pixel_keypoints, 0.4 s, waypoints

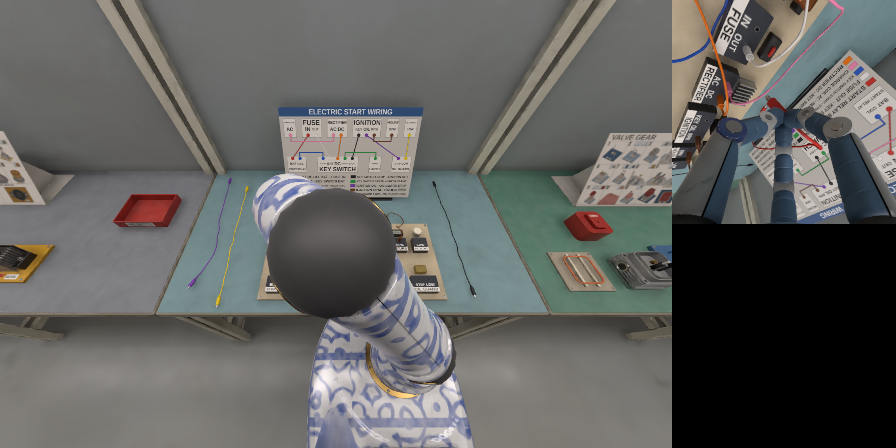R -101 -26 722, 5 7 100, -13 -99 8, 0, tips 0 -8 148, 6 4 145, -7 4 145. Base. Head 0 55. Camera 770, 0 -57 -82

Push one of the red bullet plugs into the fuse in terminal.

R452509596460515581460507580t500501499i488497493m511497494 B500500500
